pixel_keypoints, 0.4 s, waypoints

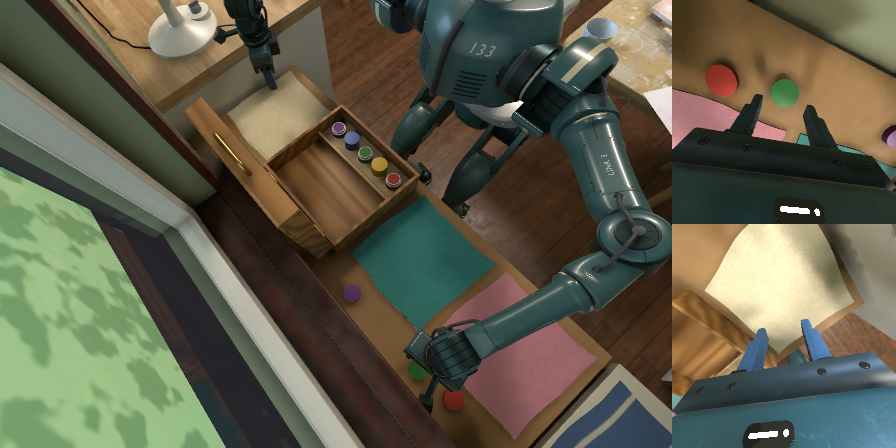R -173 -392 884, 10 33 94, -18 -92 35, 47. L 189 302 710, 0 46 89, -75 -58 30, 58. Base. Camera 829, -10 -34 -93

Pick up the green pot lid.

L596708538 B500500500
